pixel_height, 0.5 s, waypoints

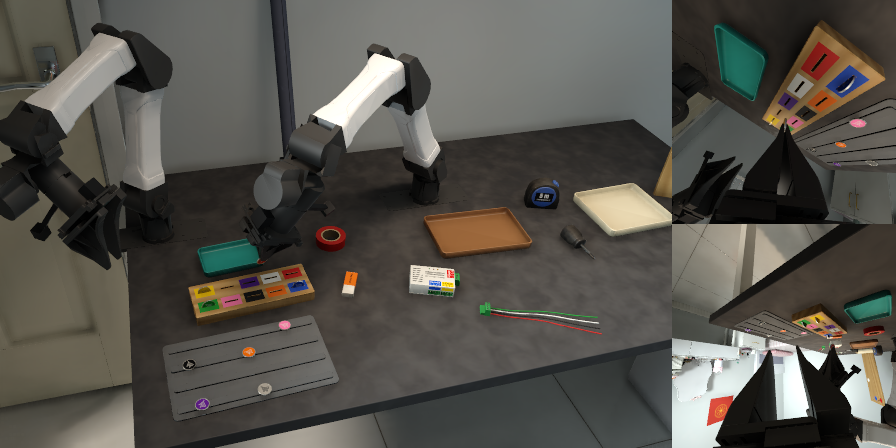R -361 727 838, 69 67 -26, 24 13 96, 31. L -103 764 900, -57 82 -5, 52 31 -80, 1. Camera 853, 2 61 79, 100 -3 0

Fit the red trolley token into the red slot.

R109257126500500500500 L289256065477525472499
